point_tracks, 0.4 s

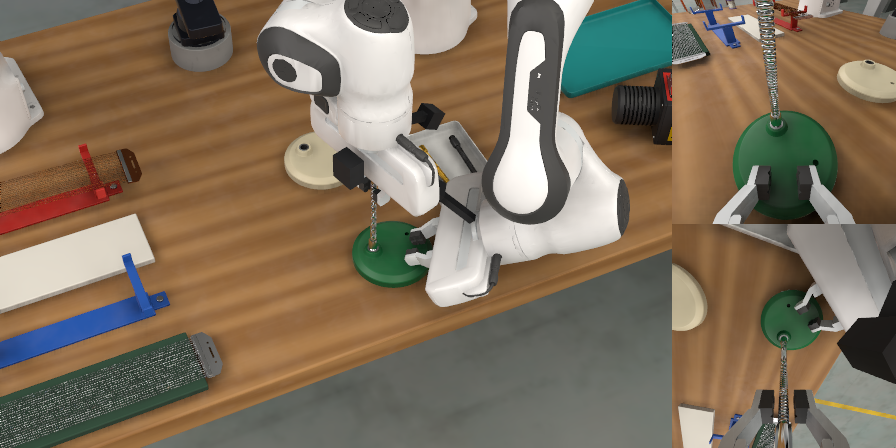R 47 -46 1417, 2 65 76, 64 57 -51, 16. L 109 30 1500, -86 18 48, 21 -74 64, 22. Camera 1188, -2 -65 -76
0: (373.4, 117.7, 1.326)
1: (363.0, 178.6, 1.426)
2: (382.0, 194.5, 1.408)
10: (499.6, 229.6, 1.442)
11: (418.9, 233.6, 1.514)
12: (413.9, 257.2, 1.487)

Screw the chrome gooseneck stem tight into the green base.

0: (373.7, 117.1, 1.327)
1: (361.2, 179.7, 1.425)
2: (384.3, 192.4, 1.410)
10: (498.7, 230.9, 1.447)
11: (418.4, 235.0, 1.519)
12: (413.5, 258.5, 1.492)
